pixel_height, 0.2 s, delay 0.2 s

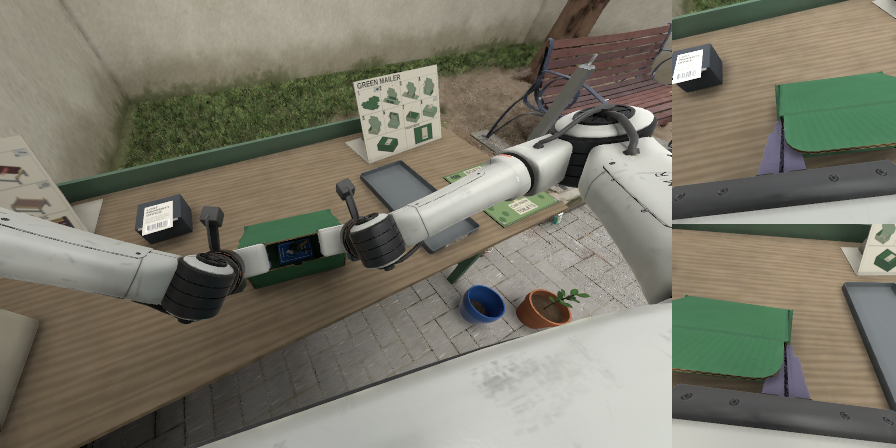R 5 442 344, -19 74 64, 96 1 28, 2. L -208 442 279, -19 74 64, 95 -2 30, 2. Base. Camera 566, 0 77 64, 100 0 0

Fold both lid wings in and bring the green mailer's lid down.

R337231124500500500516 L245253124500500500498
